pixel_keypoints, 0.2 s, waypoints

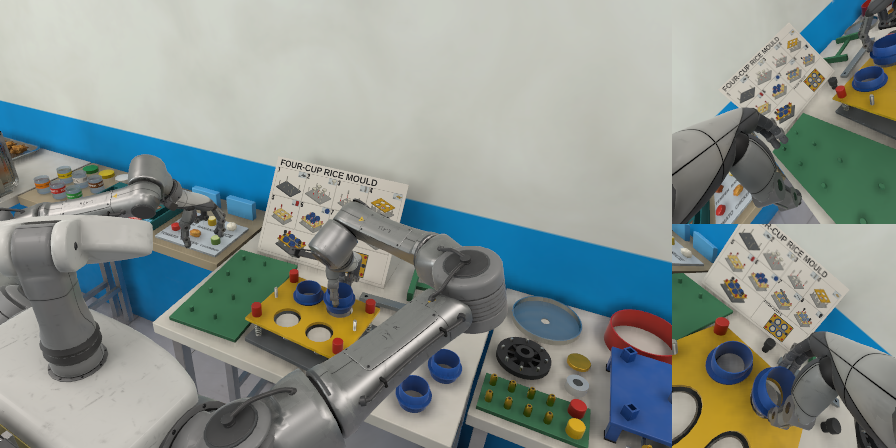R 10 162 1195, -3 85 52, 35 -48 80, 57, tips 13 14 134, 26 87 135, 7 87 135, -11 46 60. L -340 34 1285, -2 85 52, -72 35 -60, 71, tips 12 -7 134, 26 -94 136, 7 -94 135, -10 -44 71. Base. Camera 893, 3 -85 -52

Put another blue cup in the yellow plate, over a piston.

R506540501499613506507591496t501518498i499491499m500490498r500500500 L362457500t500500500i500500500m500500500r500500500 B500500500
